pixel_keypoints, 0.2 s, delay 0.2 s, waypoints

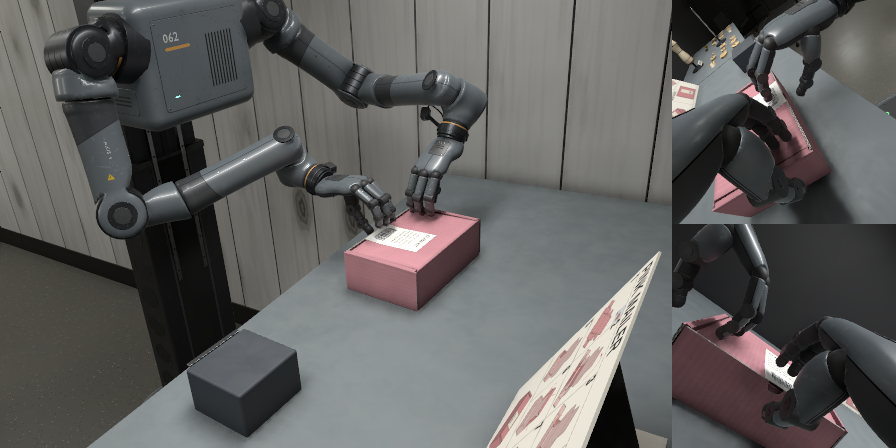R 83 -4 1247, 54 84 0, 57 -37 -73, 44, tips 17 15 124, 26 76 125, 6 75 125, -15 76 121. L 187 -46 1307, 0 89 46, 61 -36 71, 47, tips 17 -15 124, 26 -78 125, 6 -79 125, -15 -79 121. Base. Camera 627, -8 -90 -43

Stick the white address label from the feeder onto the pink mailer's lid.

R509419499535502495552485498t500504500i500498500m500500500r500500500 L593392502597463506579482503t500500499i500500500m500497503r500500500 B500500500
